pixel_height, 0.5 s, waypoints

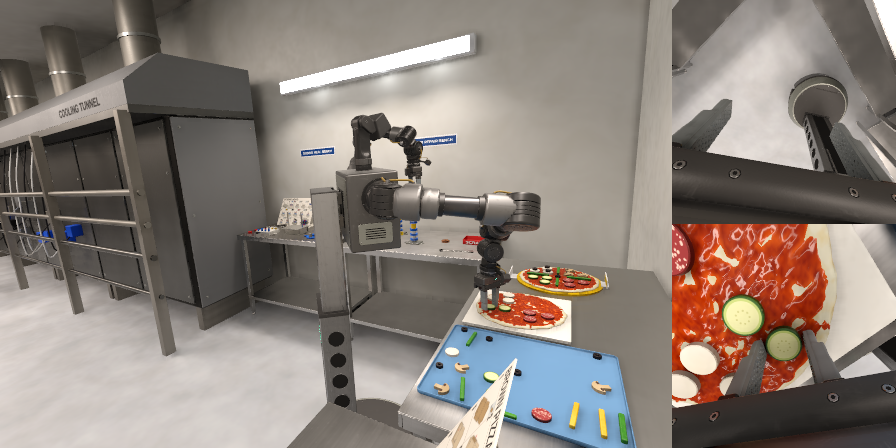R 517 587 1182, 0 100 0, -90 0 -43, 42. L 387 212 1763, 0 100 0, 10 0 -100, 110. Base. Camera 624, -2 20 98, 100 8 0

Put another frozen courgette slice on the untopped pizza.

R489299055500500500509 L414189411 B500500500
